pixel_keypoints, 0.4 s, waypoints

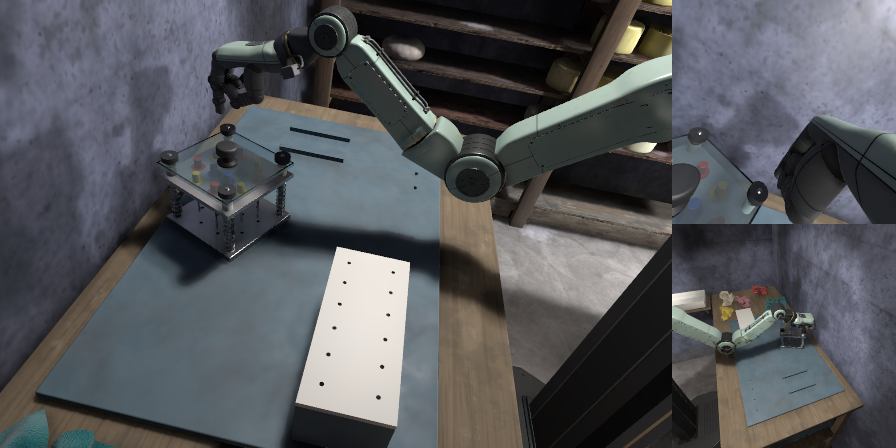R -218 -227 863, -45 65 61, -83 -55 -2, 0, tips 27 53 96, 23 58 149, 8 52 90, -14 48 80. Base. Camera 1493, 12 -75 -66

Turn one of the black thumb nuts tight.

R407232491t500500500i500499500m500500500r500500500 B500500500
